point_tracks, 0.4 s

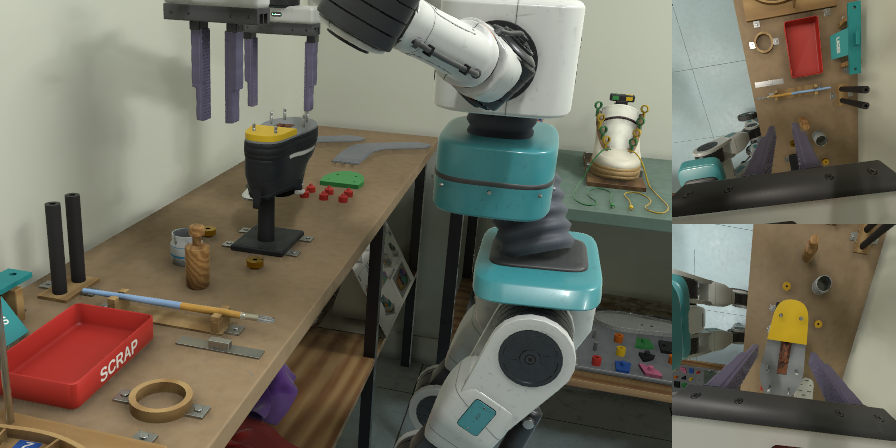R -99 -219 1334, -3 94 33, -96 -12 24, 94. L -159 -151 1003, -4 95 32, -96 -13 25, 30. Base. Camera 485, 4 -95 -32
0: (280.0, 31.4, 1.295)
1: (309.8, 102.9, 1.320)
2: (249.6, 97.9, 1.348)
10: (216.0, 18.7, 0.964)
11: (200.0, 109.3, 1.009)
12: (234.2, 112.7, 0.997)
base: (0.000, 0.000, 0.000)

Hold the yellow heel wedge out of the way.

0: (265.5, 40.6, 1.241)
1: (296.2, 115.2, 1.266)
2: (233.7, 109.2, 1.293)
10: (215.9, 18.9, 0.964)
11: (199.9, 109.5, 1.009)
12: (234.1, 112.8, 0.997)
